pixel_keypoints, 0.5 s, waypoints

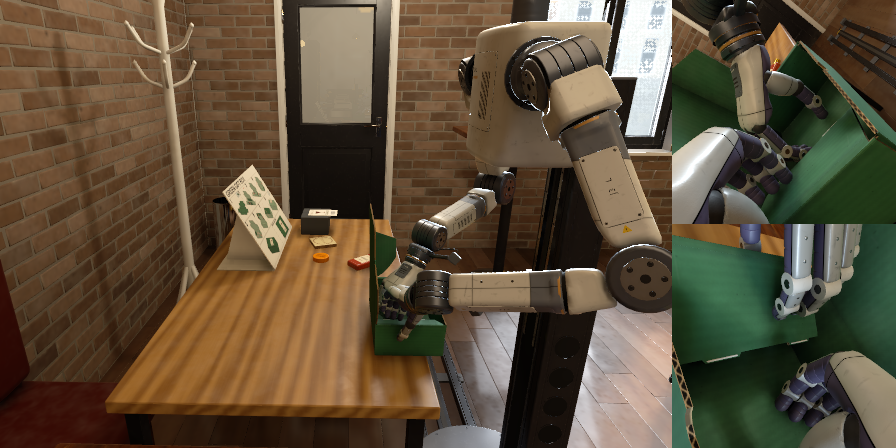R 169 238 1136, 1 95 33, -81 20 -56, 41, tips 15 19 124, 21 75 124, 4 74 124, -13 77 122, -27 80 109. L 146 232 1005, -28 81 52, -3 53 -84, 47, tips 15 -16 124, 21 -79 125, 4 -78 125, -12 -75 122, -28 -77 109. Base. Camera 1413, 0 -95 -33

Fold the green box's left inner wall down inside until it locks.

R566581507574635511555650508t500499500i500501501m500502501r500499500l500500500 L586600520561669508559652492t500492500i500505500m500502500r500503500l500503500 B500500500
